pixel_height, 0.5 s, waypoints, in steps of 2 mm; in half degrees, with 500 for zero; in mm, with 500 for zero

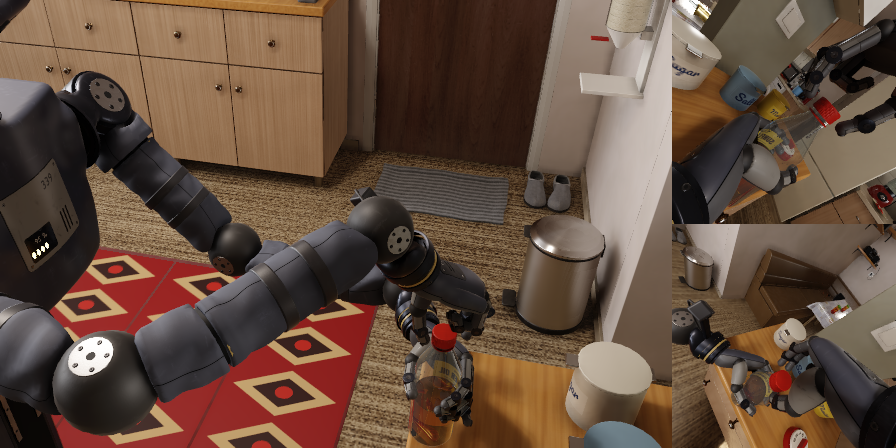R 142 613 625, 0 100 0, 95 0 30, 42, tips 15 19 124, 24 75 125, 6 75 125, -10 40 66, -21 39 60. L 128 711 596, -41 7 -91, -91 0 41, 29, tips 16 -23 122, 21 -70 124, 4 -62 125, -13 -69 121, -28 -99 105. Camera 1714, 0 58 82, 100 0 0

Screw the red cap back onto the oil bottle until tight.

R445330551500424500489t500505500i500494500m500494500r500500500l500500500 L429398501500500500485t502471492i500518496m501512496r500503499l500500500
